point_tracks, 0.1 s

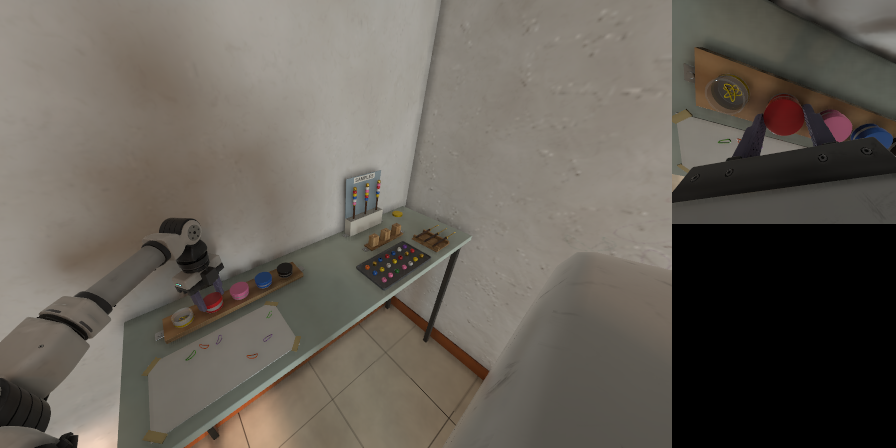R -356 212 639, 4 87 49, 33 -48 81, 52. Base. Camera 552, 0 -86 -51
0: (195.5, 264.8, 0.579)
1: (199.8, 307.4, 0.609)
2: (219.6, 288.4, 0.668)
base: (0.000, 0.000, 0.000)

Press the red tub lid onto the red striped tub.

0: (198.4, 266.3, 0.578)
1: (201.4, 306.9, 0.614)
2: (218.9, 290.0, 0.666)
